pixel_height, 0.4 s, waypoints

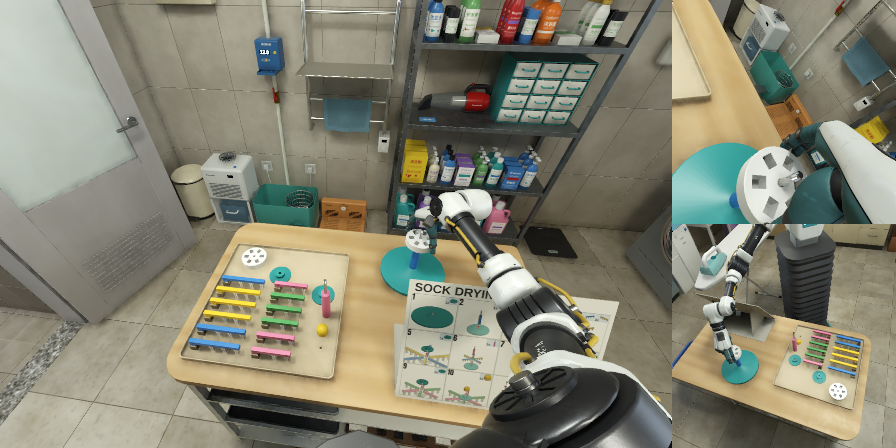R 254 628 630, 0 100 0, -45 0 89, 90, tips 15 -6 125, 24 98 126, 6 100 125, -10 41 57, -22 41 51. Base. Head -30 42. Camera 790, 0 67 74, 100 0 0

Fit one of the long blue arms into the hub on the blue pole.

R421234174500500500504t500499500i500503500m500501500r500499505l501499507 B500500500
